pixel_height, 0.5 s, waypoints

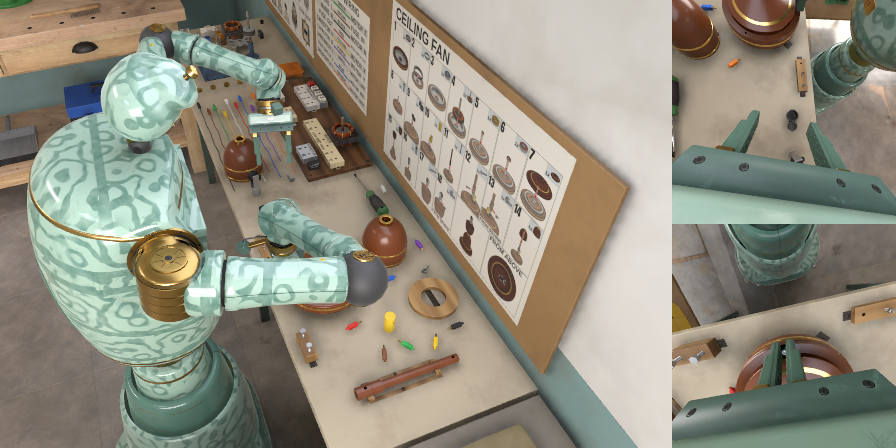R -124 1037 880, -2 100 3, -38 -3 92, 8. L -166 926 1198, 5 87 -50, -99 0 -11, 66. Base. Camera 1103, 0 70 72, 100 1 0

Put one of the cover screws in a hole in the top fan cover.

R285280067500500500512 L273159177499500499500 B500500500
